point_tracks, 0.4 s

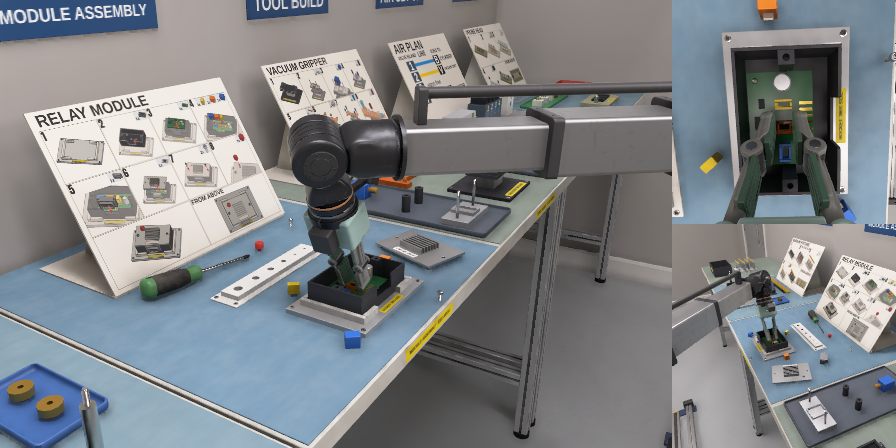R 25 77 913, 21 73 64, 84 19 -50, 16. Camera 446, -1 -93 -37
0: (334.6, 214.6, 0.835)
1: (341.7, 272.3, 0.922)
2: (362.7, 278.0, 0.904)

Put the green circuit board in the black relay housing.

0: (334.6, 215.4, 0.836)
1: (338.9, 272.2, 0.925)
2: (365.7, 279.5, 0.901)
